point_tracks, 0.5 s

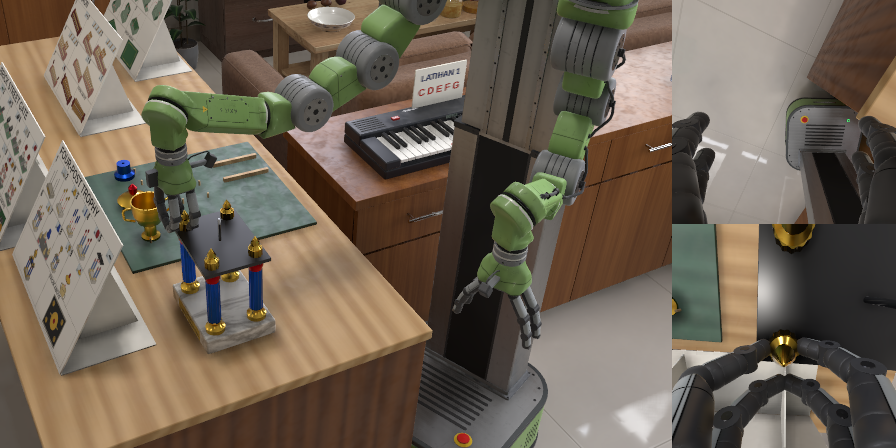R -316 -2 1685, -4 82 58, 56 49 -66, 20, tips 18 -17 146, 18 18 146, -18 5 145, -18 -5 145. L 302 180 1593, -4 81 58, -78 -39 49, 126, tips 18 74 147, 18 -74 147, -18 -74 147, -18 74 147. Base. Camera 1956, 4 -82 -58
0: (171.9, 170.6, 1.616)
1: (172.1, 217.0, 1.698)
2: (180.8, 226.8, 1.672)
3: (0.018, -0.017, 0.146)
4: (0.018, 0.018, 0.146)
5: (-0.018, 0.005, 0.145)
6: (-0.018, -0.005, 0.145)
10: (505.2, 268.6, 1.524)
11: (462.2, 301.7, 1.629)
12: (529.9, 336.1, 1.557)
13: (0.018, 0.074, 0.147)
14: (0.018, -0.074, 0.147)
15: (-0.018, -0.074, 0.147)
16: (-0.018, 0.074, 0.147)
base: (0.000, 0.000, 0.000)

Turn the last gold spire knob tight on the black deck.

0: (171.9, 166.6, 1.627)
1: (178.8, 214.4, 1.706)
2: (173.7, 221.1, 1.686)
3: (0.019, 0.005, 0.135)
4: (0.018, -0.015, 0.129)
5: (-0.018, -0.026, 0.125)
6: (-0.018, 0.025, 0.125)
10: (505.3, 268.9, 1.523)
11: (462.2, 302.0, 1.629)
12: (529.9, 336.4, 1.557)
